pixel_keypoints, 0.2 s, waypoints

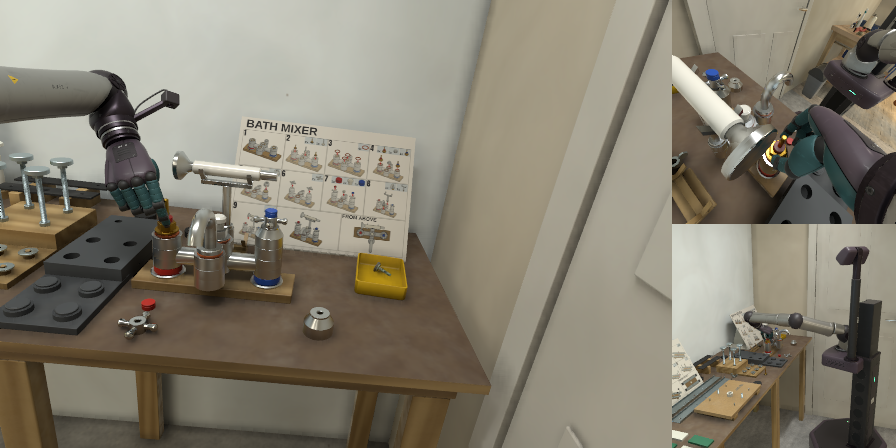R -298 -14 701, 23 86 45, 39 34 -85, 16, tips 15 25 124, 16 68 126, 6 44 74, -10 40 66, -22 39 59. Base. Camera 407, 12 -92 -36

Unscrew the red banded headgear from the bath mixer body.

R297389500328482496329490504t500505500i500495500m500500499r500500499l500500500
